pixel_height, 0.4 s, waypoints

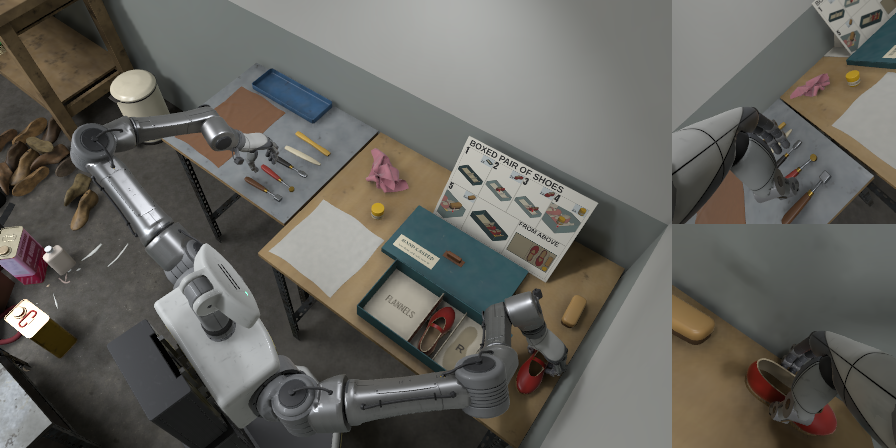R 522 1464 489, 0 100 0, 76 0 -65, 44, tips 13 20 134, 25 80 135, 7 80 135, -12 82 132. L -290 1299 1083, 1 100 0, -78 1 -63, 45, tips 14 -20 134, 25 -81 135, 6 -81 135, -11 -82 131. Base. Camera 1493, -4 84 55, 100 4 0

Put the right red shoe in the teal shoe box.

R542356029500500500483t503525493i499490498m500496499r500495499 L263163194500500500501t500500500i500500500m500500500r500500500 B500500500
